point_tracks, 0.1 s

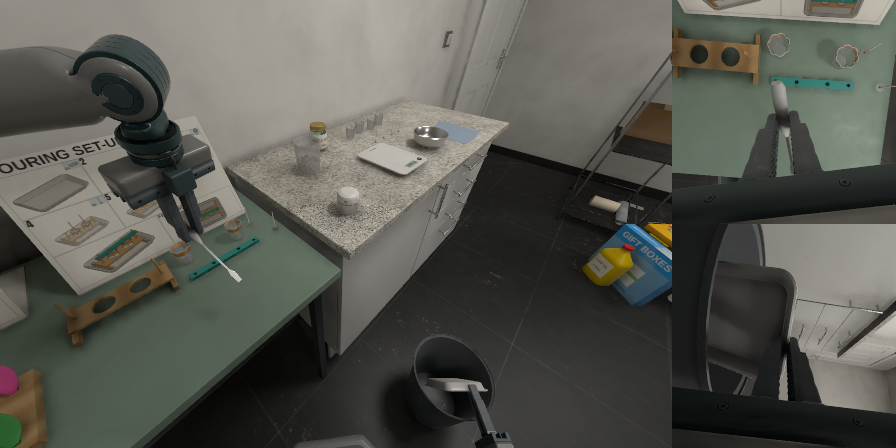R 446 544 794, 0 -62 78, 0 -78 -62, 9. L -275 12 456, -18 66 73, 53 -56 63, 15. Base. Head -6 41. Camera 1336, 0 -75 -66
0: (489.5, 437.4, 0.700)
1: (469.7, 390.7, 0.802)
2: (472.7, 387.6, 0.785)
10: (168.1, 179.1, 0.368)
11: (197.2, 224.2, 0.467)
12: (180.2, 235.0, 0.445)
base: (0.000, 0.000, 0.000)
head: (-0.100, 0.720)

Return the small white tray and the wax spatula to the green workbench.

0: (493.0, 427.7, 0.685)
1: (471.6, 382.6, 0.790)
2: (473.5, 379.6, 0.779)
10: (168.0, 179.1, 0.368)
11: (193.7, 226.4, 0.462)
12: (184.0, 232.6, 0.450)
